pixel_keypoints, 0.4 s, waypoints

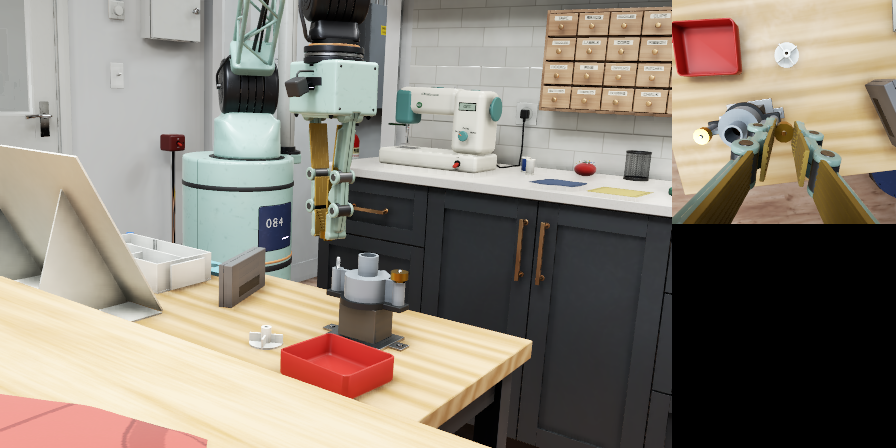R -11 -3 1092, -3 99 16, -60 -15 78, 23. Camera 1196, 4 -98 -19

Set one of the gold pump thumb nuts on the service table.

R479401518476516525477512512
